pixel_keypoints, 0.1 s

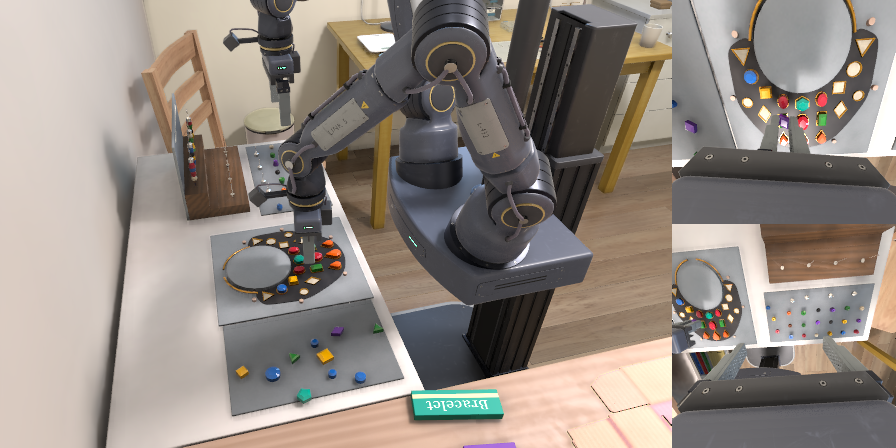R -118 -247 1086, 0 79 61, -26 -59 77, 110. L -52 57 991, 1 80 60, -8 -60 79, 13. Camera 1497, 0 -79 -61

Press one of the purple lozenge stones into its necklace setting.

R440241500 L464443551468512542465521553
